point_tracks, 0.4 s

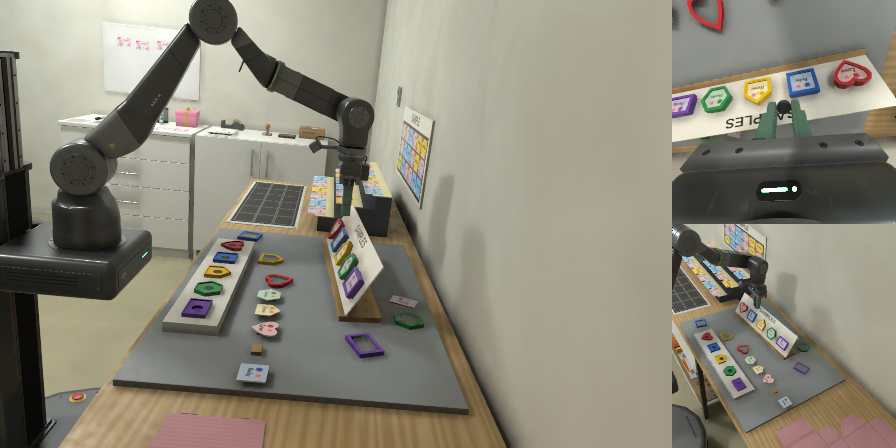R 24 -36 1239, -9 95 29, 1 -29 96, 19. Base. Camera 487, 10 -95 -29
0: (349.9, 158.9, 1.204)
1: (345.0, 210.3, 1.221)
2: (344.9, 206.0, 1.258)
base: (0.000, 0.000, 0.000)

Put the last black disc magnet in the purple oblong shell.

0: (316.4, 174.2, 1.123)
1: (311.4, 228.7, 1.142)
2: (312.2, 224.2, 1.174)
